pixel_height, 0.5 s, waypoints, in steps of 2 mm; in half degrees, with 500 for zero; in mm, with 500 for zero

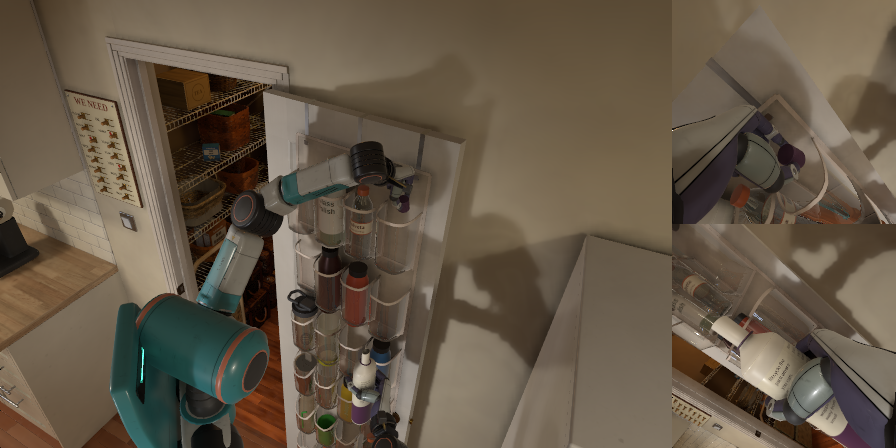R 79 991 775, -74 -2 67, 67 0 74, 45, tips 15 16 121, 21 86 123, 4 66 123, -12 72 119, -28 92 103. L 177 560 955, 16 96 23, -56 28 -78, 6, tips 16 -28 122, 16 -66 123, 7 -33 70, -8 -29 64, -17 -31 56. Camera 2395, 1 55 83, 100 -2 0

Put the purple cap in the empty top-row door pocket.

R357372702500500500486t501528494i499481500m501488496r499496499l500501500 L402207903492500505494t501482494i502518495m500501501r500501500l500500501
